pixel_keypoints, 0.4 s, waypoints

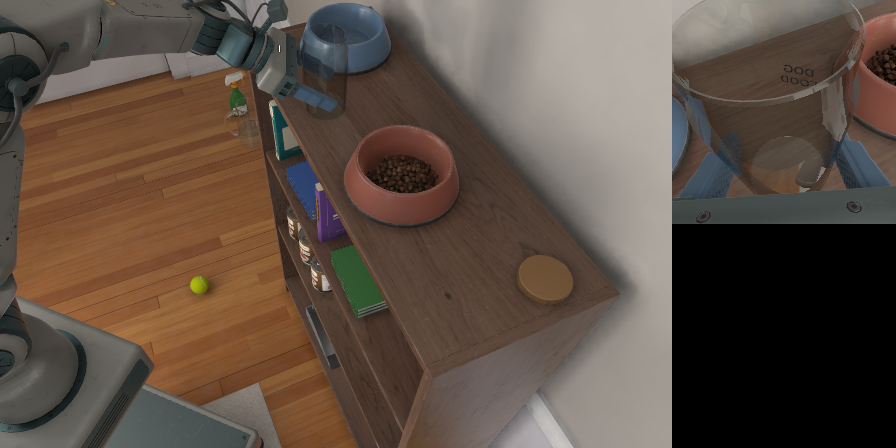R -15 -232 886, 83 29 48, 5 81 -58, 72. Camera 1280, -1 -60 -80

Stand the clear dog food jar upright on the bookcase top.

R429270527488291521490337527
